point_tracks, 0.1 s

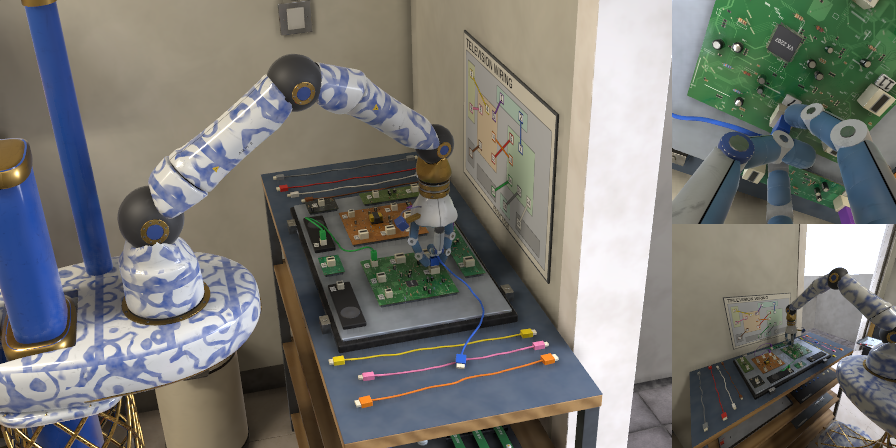R 196 70 1878, 4 88 47, -19 -46 87, 15, tips 0 17 124, 14 1 148, -15 2 149. Base. Camera 1053, -6 -87 -49
0: (433.0, 204.7, 1.821)
1: (435.1, 262.0, 1.863)
2: (430.3, 253.5, 1.893)
3: (0.000, 0.017, 0.124)
4: (0.014, 0.001, 0.148)
5: (-0.015, 0.002, 0.149)
base: (0.000, 0.000, 0.000)

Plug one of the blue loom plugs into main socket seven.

0: (435.6, 208.3, 1.826)
1: (433.9, 263.8, 1.874)
2: (431.5, 258.9, 1.891)
3: (0.000, 0.016, 0.125)
4: (0.002, 0.003, 0.145)
5: (-0.001, 0.003, 0.145)
